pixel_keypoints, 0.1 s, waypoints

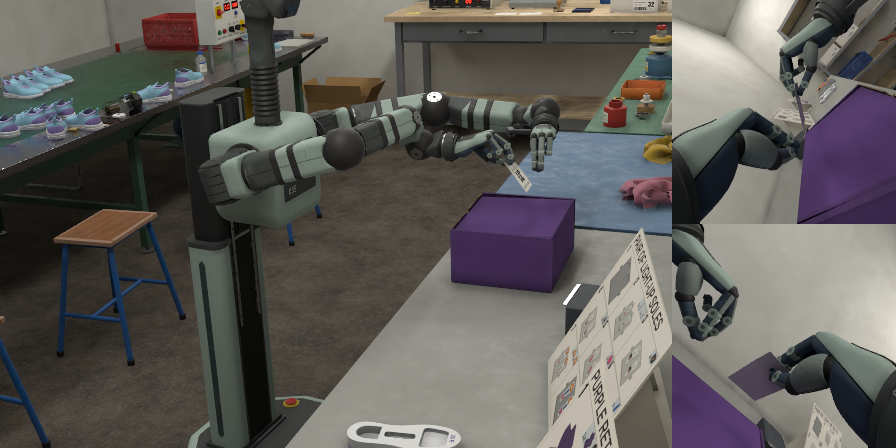R 379 -138 2064, 76 64 -11, 51 -69 -51, 0, tips 13 33 104, 20 42 105, 6 42 104, -9 36 47. L 461 -131 2148, -8 96 -26, 22 28 94, 0, tips 12 -34 104, 20 -40 105, 5 -41 105, -8 -35 51. Base. Camera 843, -6 -94 -34

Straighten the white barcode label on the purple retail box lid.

R629363499t501508497i499494498m499495497r500499501 L701344495699419495699415495t501496499i500500501m500501500r500500500 B500500500
